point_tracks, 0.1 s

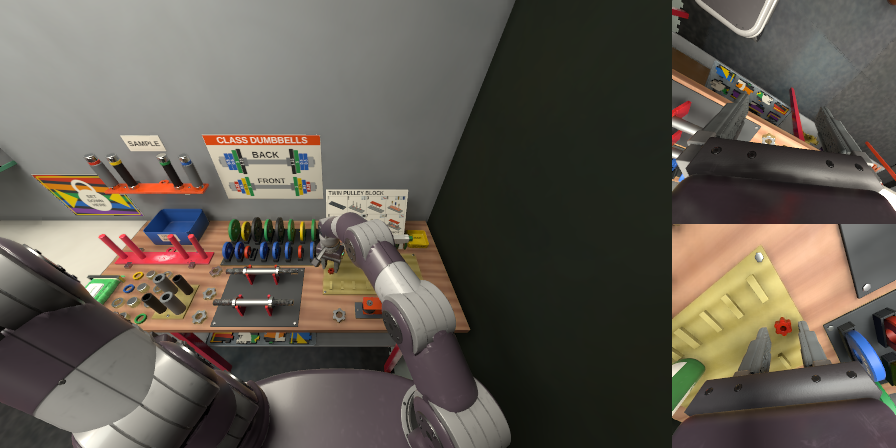R -21 169 888, 0 71 70, -94 -25 25, 40. L -402 352 543, 0 71 70, -91 30 -30, 94. Base. Camera 1535, 0 -71 -70
0: (329.4, 246.3, 0.803)
1: (336.9, 267.9, 0.880)
2: (322.8, 263.3, 0.895)
10: (138.8, 352.7, 0.459)
11: (142.0, 380.0, 0.526)
12: (195.0, 356.7, 0.560)
base: (0.000, 0.000, 0.000)

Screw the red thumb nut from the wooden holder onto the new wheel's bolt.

0: (329.7, 247.4, 0.807)
1: (337.1, 268.9, 0.884)
2: (323.2, 264.2, 0.900)
10: (138.8, 352.7, 0.459)
11: (142.0, 380.0, 0.526)
12: (195.1, 356.7, 0.561)
